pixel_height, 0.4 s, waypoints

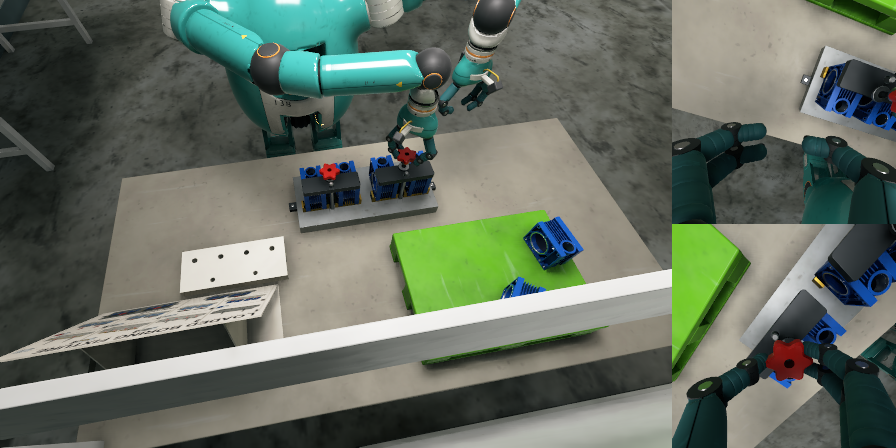R 167 640 559, 0 100 0, -79 0 61, 33, tips 0 -24 144, 12 25 146, -12 25 146. L 293 600 670, 0 100 0, -91 0 -42, 33, tips 0 26 129, 12 -25 131, -12 -24 130. Base. Camera 822, -1 87 50, 100 1 0

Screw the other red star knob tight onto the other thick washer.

R408155180500500499485t500531486i500473490m500472489 L457109221500500500499t500500500i500500500m500500500 B500500500
